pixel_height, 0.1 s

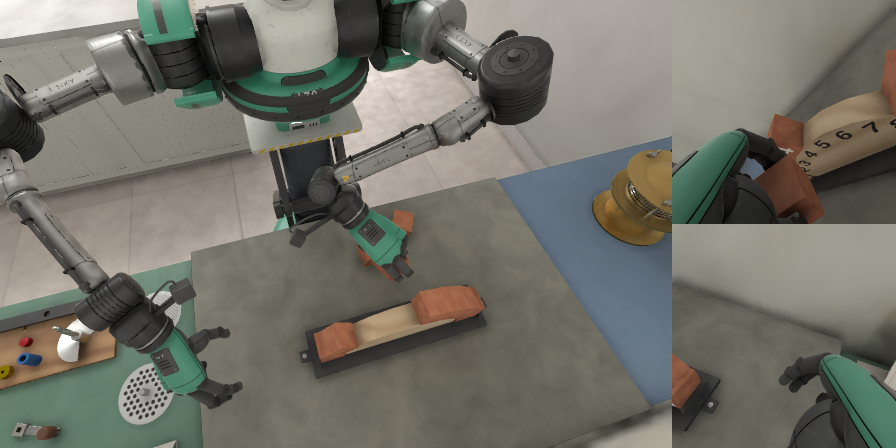R -198 619 83, 37 90 23, 28 13 -95, 77, tips 15 1 124, 24 93 126, 7 93 126, -10 40 66, -21 39 60. L 108 613 264, 42 91 4, -58 23 78, 44, tips 15 -15 125, 24 -74 125, 6 -74 125, -10 -43 56, -22 -42 51. Base. Camera 759, -1 86 51, 100 1 0

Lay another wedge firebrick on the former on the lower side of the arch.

R227359140500500500501t500500500m500500500r500500499l500500500 L376282153507517496486t504462489i498519495m499519494r500501500l500500500 B500500500
